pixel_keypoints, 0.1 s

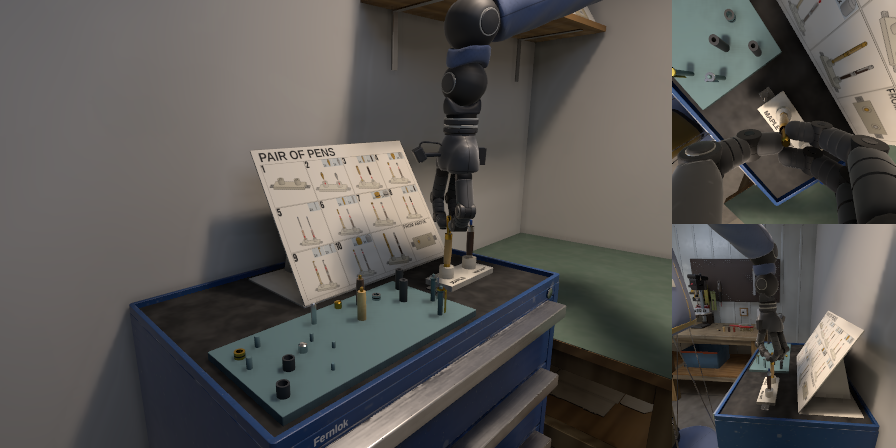R 222 8 811, -1 96 27, -6 -27 96, 0, tips 0 -11 159, 15 10 161, -15 5 158. Base. Camera 312, -2 -97 -23

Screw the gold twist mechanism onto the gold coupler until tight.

R619413500617509496613504503t500504498i500493496 B500500500
